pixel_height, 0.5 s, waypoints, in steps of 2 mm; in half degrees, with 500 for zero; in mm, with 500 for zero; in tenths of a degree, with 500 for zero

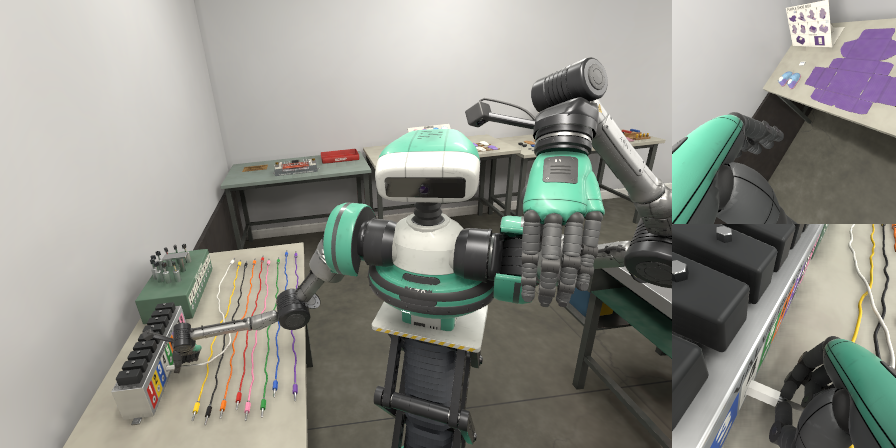R -599 921 1006, -32 94 -15, -8 13 99, 0, tips 17 38 106, 19 54 108, 6 45 63, -10 43 57, -22 42 51. L 222 266 426, 0 100 0, 42 0 91, 96, tips 15 12 123, 21 -106 124, 4 -106 125, -13 -107 122, -28 -104 102. Base. Camera 1766, -4 40 91, 100 9 0

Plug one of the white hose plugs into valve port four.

R179368423500500500509t500491500i499509499m500499511r500497509l501498507 L535265750 B500500500
